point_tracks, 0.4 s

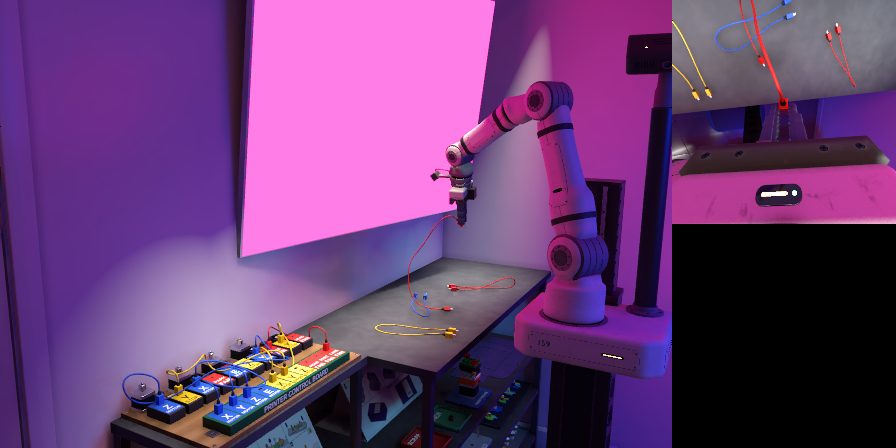R 410 -14 1985, 11 91 39, 45 -40 80, 11. Base. Camera 654, 0 -98 -18
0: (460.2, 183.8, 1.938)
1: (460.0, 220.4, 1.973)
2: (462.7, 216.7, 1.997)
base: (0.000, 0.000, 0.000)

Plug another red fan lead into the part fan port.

0: (457.5, 164.2, 1.902)
1: (447.4, 198.7, 1.957)
2: (449.7, 196.5, 1.972)
